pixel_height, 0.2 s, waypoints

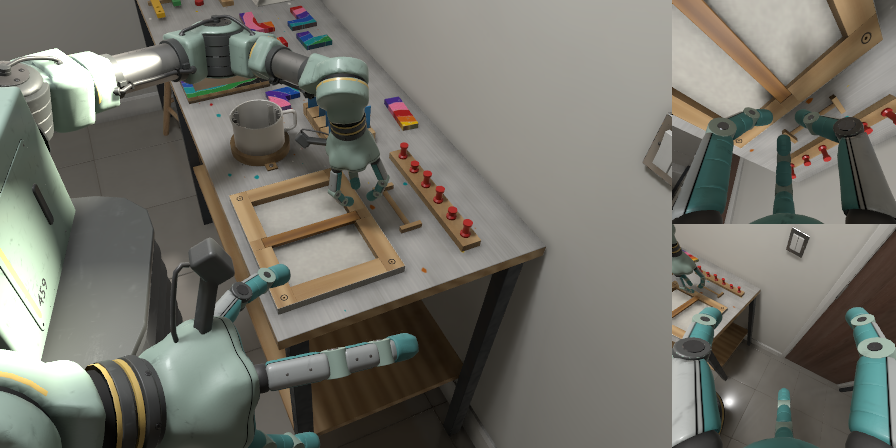R -9 395 236, 72 48 51, 50 16 -85, 142, tips 0 -82 147, 71 41 147, -71 41 147. L 45 703 762, 14 99 6, -20 -3 98, 30, tips 0 23 147, 20 -12 146, -20 -12 147. Base. Camera 790, 0 72 70, 100 -1 0

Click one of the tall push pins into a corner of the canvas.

R321354396 L395182088508519488501t500500500i499500501m500500500 B500500500
